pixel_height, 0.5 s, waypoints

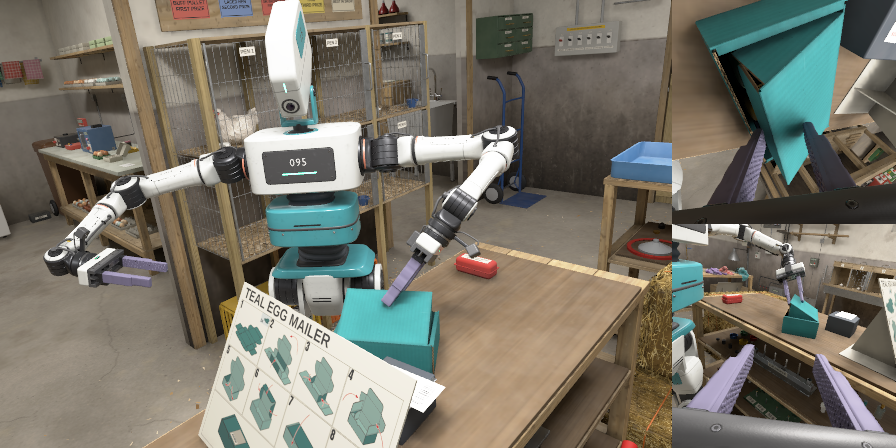R -509 489 1104, 97 18 -15, -15 0 -99, 72. L 68 545 972, -65 74 -17, -25 -42 -87, 47. Base. Camera 671, -4 34 94, 99 10 0

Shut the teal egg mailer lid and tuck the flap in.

R153273182500500500500 L391301110538500489514 B500500500
